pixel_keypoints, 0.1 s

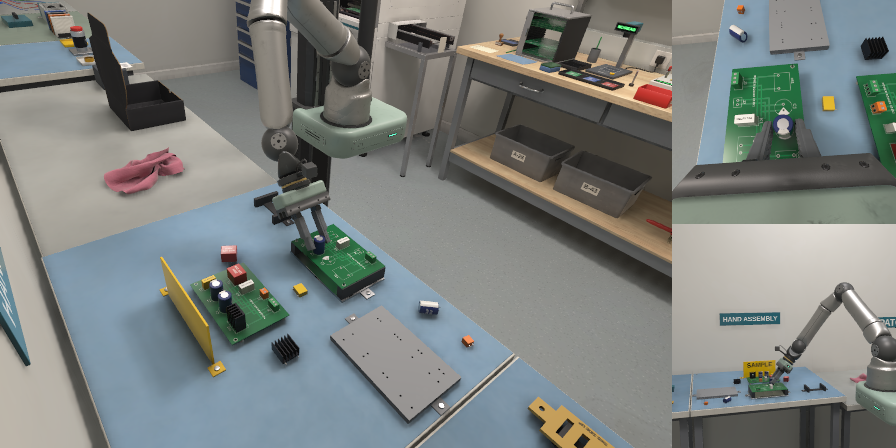R -40 37 913, 36 93 7, -77 34 -54, 30. Base. Camera 1485, 7 -80 -59

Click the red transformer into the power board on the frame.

R460438495489509495470521495 B500500500
